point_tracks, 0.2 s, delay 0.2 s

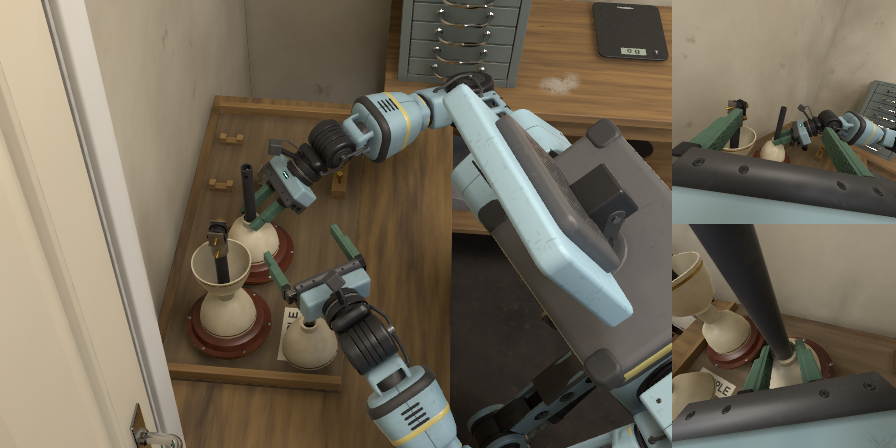R -160 -14 1844, -73 65 18, -46 -68 58, 32. L -52 37 1553, -48 -69 54, 88 -36 32, 110. Base. Camera 1523, 1 -65 -76
0: (296.9, 174.1, 1.822)
1: (256.8, 225.0, 1.829)
2: (245.7, 206.8, 1.859)
10: (338.4, 300.5, 1.487)
11: (337.8, 231.4, 1.574)
12: (266.0, 260.9, 1.532)
base: (0.000, 0.000, 0.000)

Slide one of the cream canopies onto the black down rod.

0: (297.0, 174.4, 1.823)
1: (259.6, 229.6, 1.823)
2: (243.3, 202.9, 1.867)
10: (338.4, 300.5, 1.488)
11: (337.7, 231.5, 1.574)
12: (266.0, 260.9, 1.532)
